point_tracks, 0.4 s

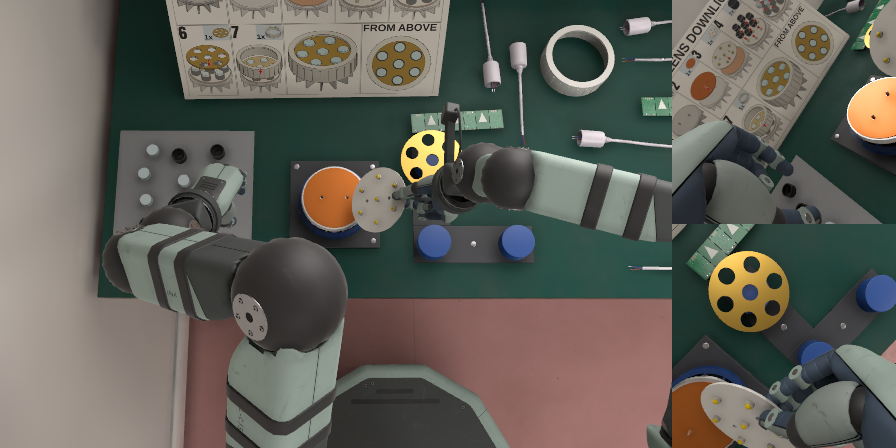R 93 -39 1006, -78 4 62, 61 25 75, 0, tips 13 35 104, 20 45 105, 5 46 104, -9 36 48. L -137 -26 974, 6 26 96, -25 94 -24, 19, tips 13 -17 104, 13 -62 105, 6 -37 62, -8 -34 56. Base. Camera 1106, 1 -23 -97
0: (478.1, 189.2, 0.932)
1: (397.2, 193.4, 0.998)
2: (404.8, 197.3, 1.013)
3: (0.013, 0.035, 0.104)
4: (0.020, 0.045, 0.105)
5: (0.005, 0.046, 0.104)
6: (-0.009, 0.036, 0.048)
10: (215.7, 175.4, 0.858)
11: (230.8, 217.1, 0.969)
12: (238.8, 190.3, 0.978)
13: (0.013, -0.017, 0.104)
14: (0.013, -0.062, 0.105)
15: (0.006, -0.037, 0.062)
16: (-0.008, -0.034, 0.056)
base: (0.000, 0.000, 0.000)

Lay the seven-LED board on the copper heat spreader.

0: (418.7, 168.5, 0.939)
1: (341.6, 181.1, 1.003)
2: (350.1, 184.3, 1.019)
3: (0.014, 0.046, 0.100)
4: (0.019, 0.040, 0.103)
5: (0.005, 0.042, 0.102)
6: (-0.009, 0.036, 0.047)
10: (215.6, 175.4, 0.859)
11: (230.7, 217.1, 0.970)
12: (238.7, 190.4, 0.979)
15: (0.006, -0.037, 0.063)
16: (-0.008, -0.033, 0.055)
